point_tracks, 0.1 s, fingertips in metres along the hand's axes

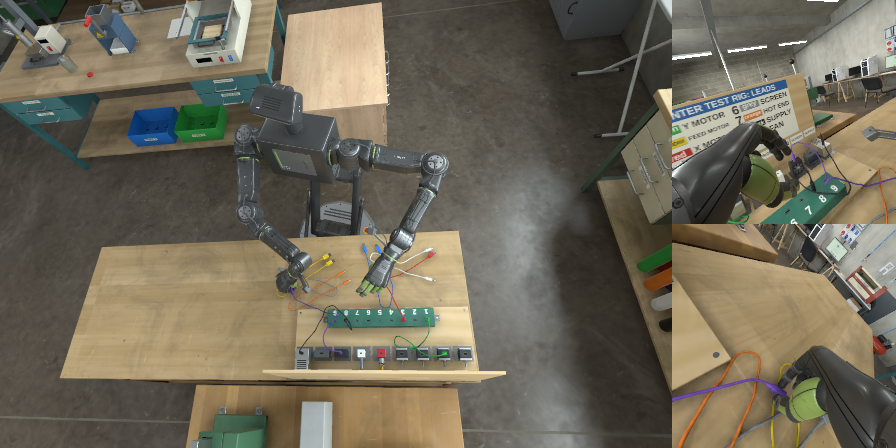R -193 283 1550, 16 43 89, -92 39 -2, 2, tips 15 35 124, 16 59 125, 6 44 75, -10 40 66, -21 39 60. L 95 225 1294, -43 63 65, 32 -56 76, 35, tips 15 -22 125, 24 -71 126, 6 -72 125, -10 -40 66, -21 -39 60. Base. Camera 1492, -15 -43 -89
0: (282.2, 280.9, 1.444)
1: (292.6, 287.8, 1.551)
2: (287.9, 289.7, 1.550)
3 thumb: (0.015, 0.035, 0.124)
4 index: (0.016, 0.059, 0.125)
5 middle: (0.006, 0.044, 0.075)
6 ring: (-0.010, 0.040, 0.066)
7 little: (-0.021, 0.039, 0.060)
10: (378.5, 267.2, 1.217)
11: (363.5, 280.3, 1.315)
12: (359.4, 290.9, 1.273)
13 thumb: (0.015, -0.022, 0.125)
14 index: (0.024, -0.071, 0.126)
15 middle: (0.006, -0.072, 0.125)
16 ring: (-0.010, -0.040, 0.066)
17 little: (-0.021, -0.039, 0.060)
base: (0.000, 0.000, 0.000)

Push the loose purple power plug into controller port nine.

0: (282.1, 280.9, 1.444)
1: (292.3, 287.9, 1.551)
2: (288.1, 289.7, 1.550)
3 thumb: (0.015, 0.038, 0.124)
4 index: (0.016, 0.056, 0.125)
5 middle: (0.006, 0.043, 0.074)
6 ring: (-0.010, 0.040, 0.067)
10: (378.5, 267.2, 1.217)
11: (363.5, 280.2, 1.315)
12: (359.4, 290.9, 1.273)
13 thumb: (0.015, -0.021, 0.125)
15 middle: (0.007, -0.072, 0.125)
base: (0.000, 0.000, -0.001)
